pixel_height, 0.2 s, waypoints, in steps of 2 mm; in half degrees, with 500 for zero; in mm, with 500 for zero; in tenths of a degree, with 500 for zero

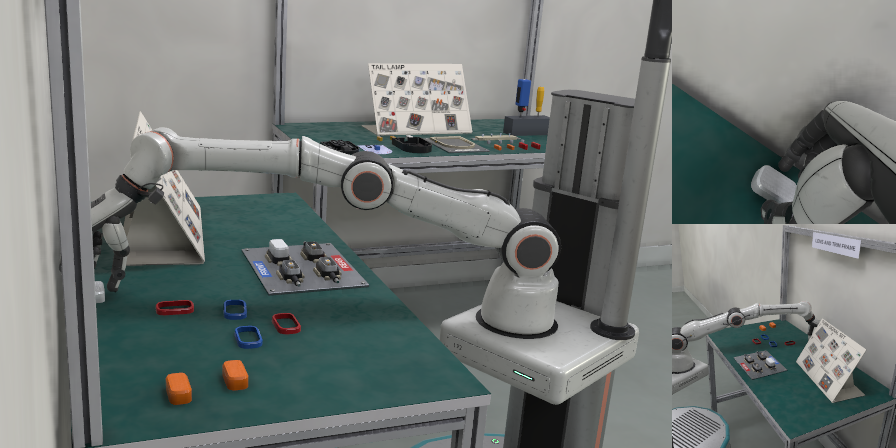R -450 631 1492, 1 100 1, -95 1 -30, 26, tips 22 34 176, 22 100 178, 9 61 105, -14 57 94, -30 55 85. Base. Camera 1459, 1 31 95, 100 -4 0

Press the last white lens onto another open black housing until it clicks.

R094285412500500500499t500501500i500498500m500501500r500500500l500500500 B500501500
